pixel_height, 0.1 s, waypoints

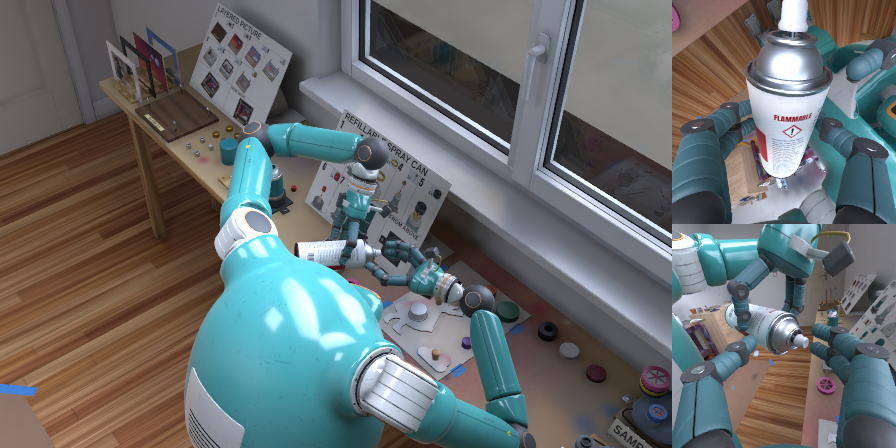R 87 1278 1280, -82 2 58, 57 11 81, 60, tips 0 -39 145, 12 38 146, -12 38 146. L -4 1281 1301, -30 85 -44, 18 -40 -90, 59, tips 0 39 145, 12 -37 146, -12 -37 147. Base. Camera 1562, -1 68 74, 100 1 0

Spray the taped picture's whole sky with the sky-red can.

R374258286499501500499t500500500i500500500m500500500 L339252282500500500485t500466489i500528493m500529493 B500500500
